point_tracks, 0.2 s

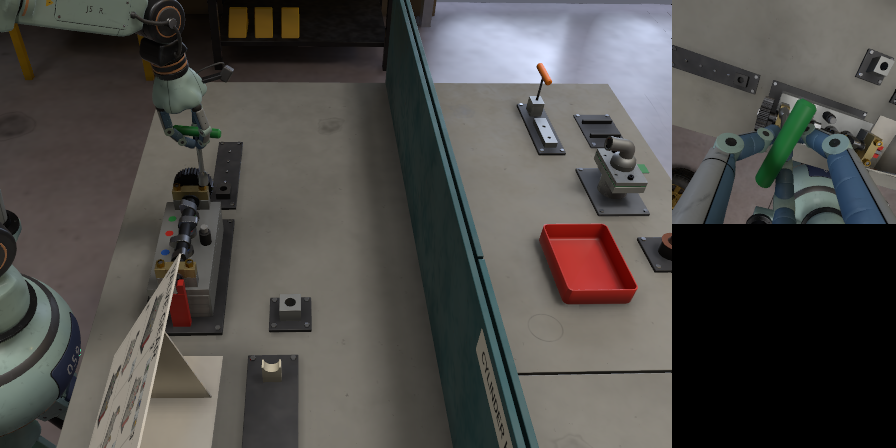R -264 -158 1218, 11 69 71, -15 72 -68, 4, tips 0 -12 147, 10 6 147, -6 4 146. Base. Camera 977, 3 -73 -68
0: (176.0, 84.6, 1.133)
1: (195.9, 134.6, 1.227)
2: (192.1, 142.8, 1.210)
3: (0.000, -0.012, 0.147)
4: (0.010, 0.006, 0.147)
5: (-0.006, 0.004, 0.146)
base: (0.000, 0.000, 0.000)

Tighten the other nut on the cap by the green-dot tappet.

0: (178.0, 86.4, 1.127)
1: (193.5, 135.2, 1.224)
2: (195.0, 141.9, 1.211)
3: (0.001, 0.001, 0.140)
4: (-0.002, -0.007, 0.137)
5: (0.000, 0.000, 0.142)
